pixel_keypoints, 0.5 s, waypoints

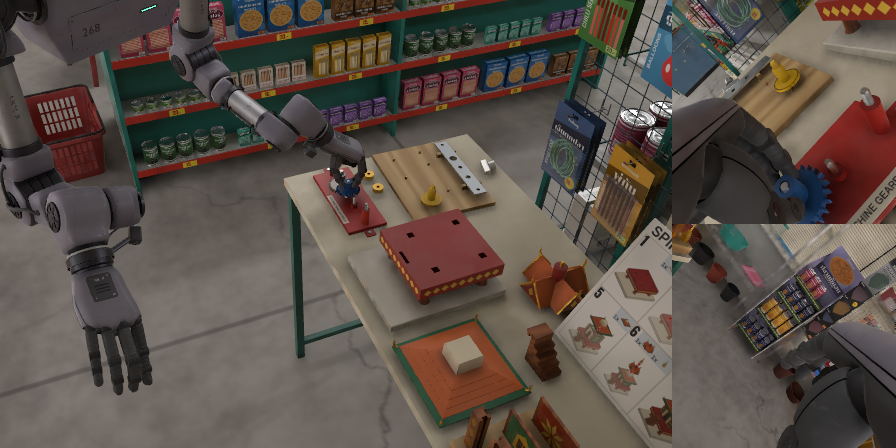R -309 197 965, -6 92 39, 62 34 -71, 96, tips 15 -12 123, 26 105 124, 5 106 125, -16 106 122, -40 102 103. L 29 -102 1616, 1 74 67, -99 10 -9, 12, tips 15 -33 124, 22 -61 125, 5 -58 125, -12 -42 56, -28 -40 51. Base. Camera 1065, 1 -74 -67

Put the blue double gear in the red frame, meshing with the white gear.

R283592500 L511379502506440503515438502t502480493i499511497m500509496r500500500l500500500 B500500500
